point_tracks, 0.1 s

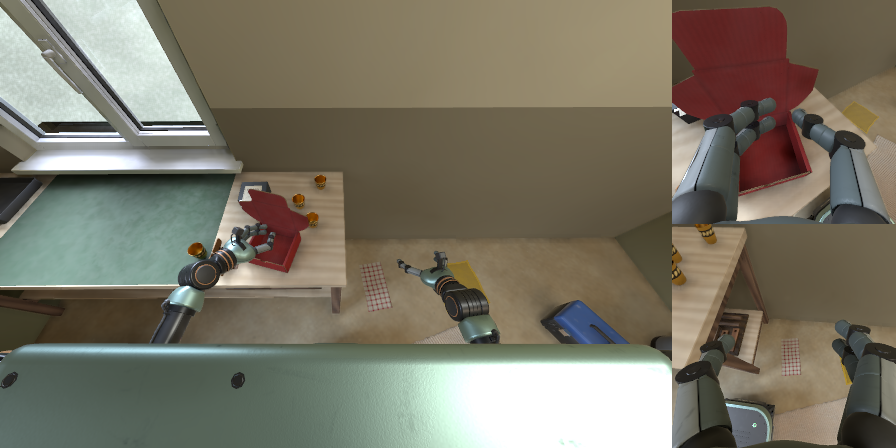R 278 120 749, -11 -30 95, 99 -13 8, 112, tips 0 -65 146, 12 64 147, -12 64 147. L -223 29 722, 45 -41 80, 86 45 -25, 18, tips 0 18 146, 12 -17 147, -12 -17 147. Base. Head 0 57. Camera 847, 0 -53 -85
0: (437.9, 277.8, 0.636)
1: (399.2, 261.5, 0.744)
2: (437.0, 256.1, 0.754)
3: (0.000, -0.065, 0.146)
4: (0.012, 0.064, 0.147)
5: (-0.012, 0.064, 0.147)
10: (236.3, 250.9, 0.627)
11: (270.5, 234.7, 0.718)
12: (261.4, 229.3, 0.727)
13: (0.000, 0.018, 0.146)
14: (0.012, -0.017, 0.147)
15: (-0.012, -0.017, 0.147)
base: (0.000, 0.000, 0.000)
head: (0.001, 1.001)

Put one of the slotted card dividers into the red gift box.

0: (437.8, 277.8, 0.635)
1: (401.1, 261.2, 0.745)
2: (435.0, 256.3, 0.754)
3: (0.000, -0.058, 0.145)
4: (0.012, 0.054, 0.146)
5: (-0.012, 0.054, 0.146)
10: (223.8, 251.9, 0.635)
11: (257.4, 237.9, 0.735)
12: (248.1, 233.4, 0.743)
